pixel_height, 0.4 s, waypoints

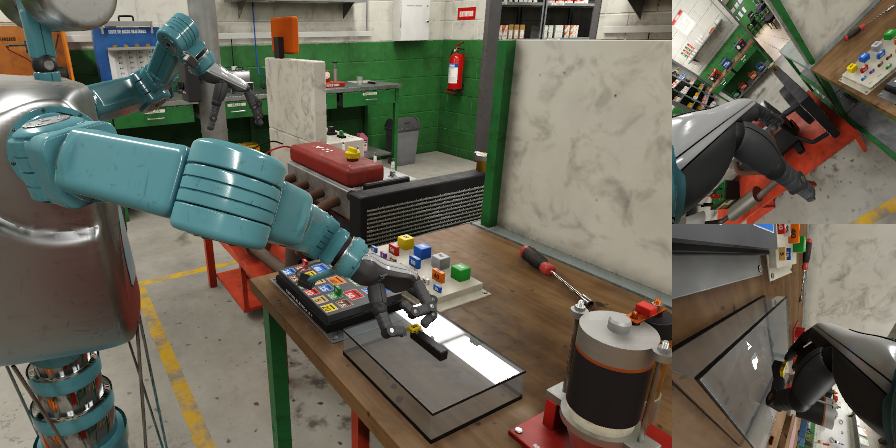R 114 419 634, 37 69 -62, 86 0 51, 18, tips 17 24 107, 17 70 107, 7 44 74. L -239 192 1179, 0 100 0, -87 0 -49, 96, tips 15 12 123, 21 -106 124, 4 -106 125. Base. Camera 480, -1 36 93, 100 2 0

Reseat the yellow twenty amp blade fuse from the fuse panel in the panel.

R416333061500500500493t501505499i500495500m500500499 L235122287 B500500500
